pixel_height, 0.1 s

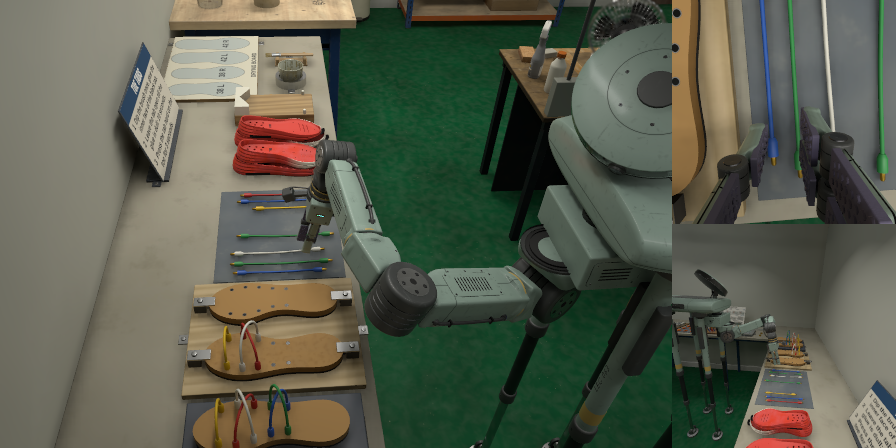R -39 937 1000, -24 97 3, -2 -3 100, 24. Base. Camera 1027, 2 66 75, 100 -3 0

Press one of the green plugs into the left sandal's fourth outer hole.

R312226087501498487500 B500500500
